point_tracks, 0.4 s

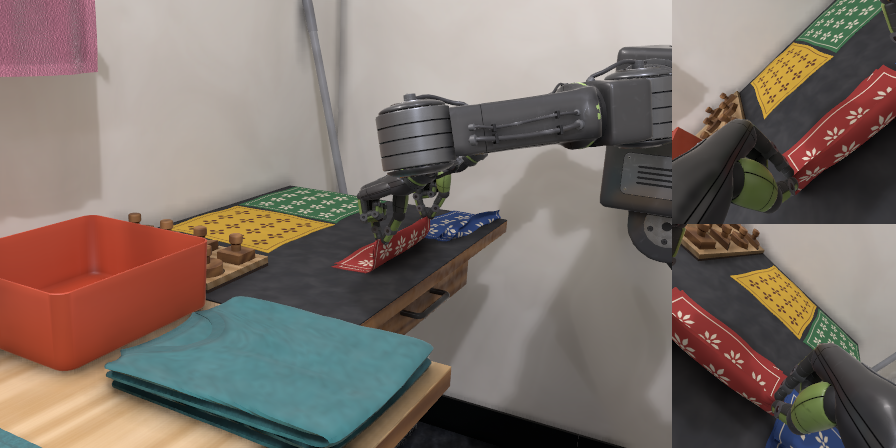R 187 -25 1477, -11 95 31, -91 -22 36, 0, tips 14 38 124, 17 51 124, 7 45 63, -10 43 56, -22 42 51. L 81 21 1304, -10 94 32, 79 27 -55, 0, tips 16 -36 124, 17 -51 124, 7 -45 63, -10 -43 56, -22 -42 51. Base. Camera 1201, 2 -96 -27
0: (434.4, 154.2, 1.441)
1: (430.4, 212.1, 1.474)
2: (421.1, 210.1, 1.481)
3: (0.014, 0.038, 0.124)
4: (0.017, 0.051, 0.124)
5: (0.007, 0.045, 0.063)
6: (-0.010, 0.043, 0.056)
7: (-0.022, 0.042, 0.051)
10: (387.5, 170.9, 1.266)
11: (383.9, 236.2, 1.298)
12: (374.9, 233.1, 1.309)
13: (0.016, -0.036, 0.124)
14: (0.017, -0.051, 0.124)
15: (0.007, -0.045, 0.063)
16: (-0.010, -0.043, 0.056)
17: (-0.022, -0.042, 0.051)
base: (0.000, 0.000, 0.000)

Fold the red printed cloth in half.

0: (448.1, 170.1, 1.433)
1: (442.5, 227.7, 1.467)
2: (433.2, 225.4, 1.474)
3: (0.017, 0.054, 0.118)
4: (0.019, 0.039, 0.119)
5: (0.007, 0.044, 0.063)
6: (-0.011, 0.043, 0.056)
7: (-0.021, 0.041, 0.051)
10: (402.4, 188.7, 1.258)
11: (396.7, 253.6, 1.292)
12: (387.6, 250.1, 1.303)
13: (0.017, -0.052, 0.119)
14: (0.019, -0.037, 0.118)
15: (0.007, -0.045, 0.062)
17: (-0.021, -0.042, 0.051)
